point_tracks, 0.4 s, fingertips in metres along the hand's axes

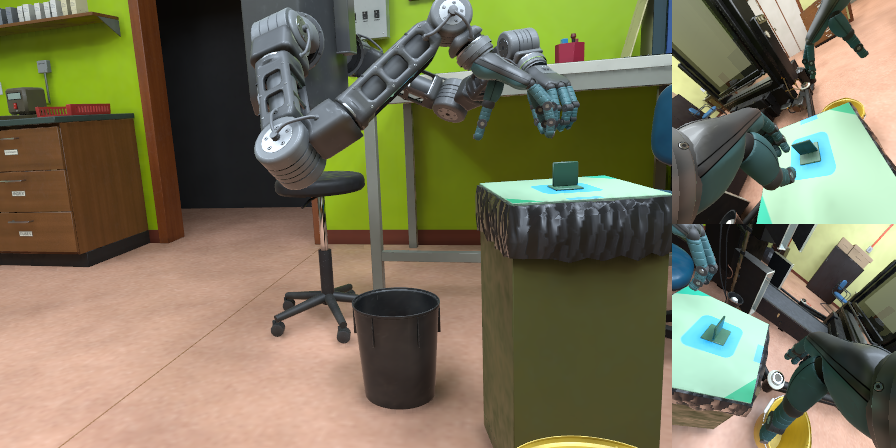R 309 -161 989, 7 98 20, 95 0 -32, 96, tips 15 -12 123, 21 106 124, 4 106 125, -13 107 122. L 448 -205 1193, 10 99 7, -29 -3 96, 25, tips 16 -28 123, 21 -67 124, 4 -69 125, -12 -71 122. Base. Camera 792, -7 -98 -20
0: (511.7, 59.5, 0.965)
1: (478.0, 132.5, 1.007)
2: (547.7, 128.9, 0.970)
3 thumb: (0.015, -0.012, 0.123)
4 index: (0.021, 0.106, 0.124)
5 middle: (0.004, 0.106, 0.125)
6 ring: (-0.013, 0.107, 0.122)
10: (543.4, 67.8, 1.185)
11: (541.0, 126.8, 1.215)
12: (554.9, 124.0, 1.172)
13 thumb: (0.016, -0.028, 0.123)
14 index: (0.021, -0.067, 0.124)
15 middle: (0.004, -0.069, 0.125)
16 ring: (-0.012, -0.071, 0.122)
base: (0.000, 0.000, 0.000)

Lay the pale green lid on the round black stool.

0: (511.7, 59.5, 0.965)
1: (478.0, 132.4, 1.007)
2: (547.7, 128.9, 0.970)
10: (557.0, 73.5, 1.134)
11: (555.3, 135.2, 1.165)
12: (565.9, 132.0, 1.113)
13 thumb: (0.015, -0.023, 0.125)
14 index: (0.021, -0.071, 0.125)
15 middle: (0.004, -0.071, 0.125)
